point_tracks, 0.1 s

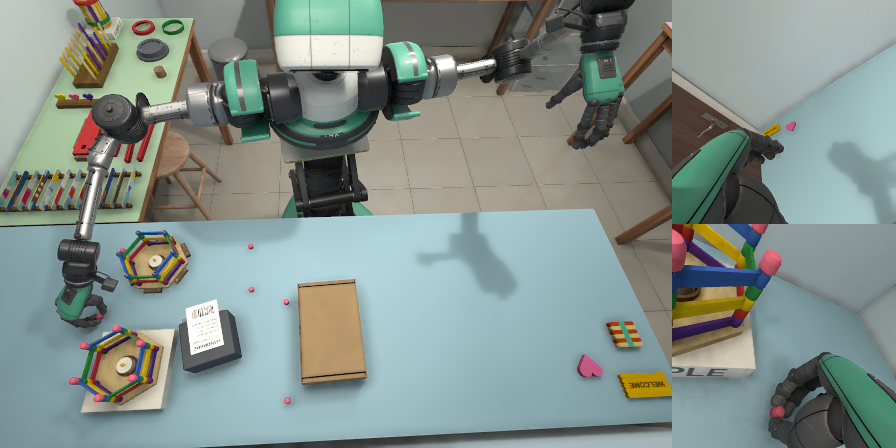R -623 239 882, -1 48 88, -53 74 -41, 7, tips 15 35 124, 24 59 126, 6 55 126, -10 40 62, -21 40 56. L 484 -214 711, -1 49 87, -20 -85 48, 96, tips 15 12 123, 21 -106 124, 4 -106 125, -13 -107 122, -28 -104 102. Base. Camera 912, 1 -48 -88
0: (65.8, 301.6, 0.776)
1: (101.6, 309.8, 0.887)
2: (93.1, 318.6, 0.876)
3: (0.015, 0.035, 0.124)
4: (0.024, 0.059, 0.126)
5: (0.006, 0.055, 0.126)
6: (-0.010, 0.040, 0.062)
7: (-0.021, 0.040, 0.056)
10: (604.6, 71.7, 0.606)
11: (550.2, 103.1, 0.738)
12: (579.2, 142.1, 0.683)
13: (0.015, 0.012, 0.123)
14: (0.021, -0.106, 0.124)
15: (0.004, -0.106, 0.125)
16: (-0.013, -0.107, 0.122)
17: (-0.028, -0.104, 0.102)
base: (0.000, 0.000, 0.000)

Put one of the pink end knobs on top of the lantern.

0: (65.8, 301.4, 0.776)
1: (100.4, 310.7, 0.885)
2: (94.1, 317.2, 0.877)
3: (0.016, 0.042, 0.122)
4: (0.023, 0.055, 0.125)
5: (0.006, 0.053, 0.124)
6: (-0.010, 0.040, 0.060)
7: (-0.021, 0.040, 0.054)
10: (604.7, 71.7, 0.606)
11: (550.3, 103.1, 0.738)
12: (579.2, 142.2, 0.683)
